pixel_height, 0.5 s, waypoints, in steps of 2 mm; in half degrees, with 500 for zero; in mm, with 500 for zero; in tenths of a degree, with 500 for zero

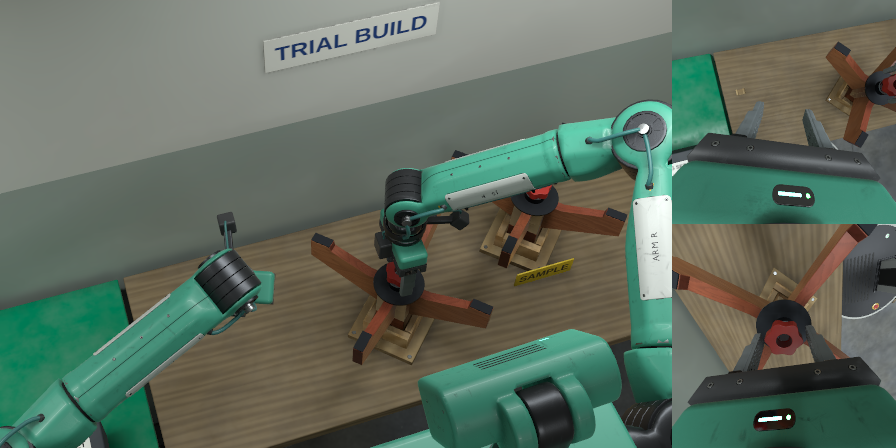R 133 1390 900, 1 100 -1, 27 -2 -96, 62. L -126 1298 806, 1 87 49, 100 2 -6, 58. Base. Camera 2368, 1 81 58, 100 -2 0

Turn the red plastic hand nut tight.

R400270491499409502500 B500500500
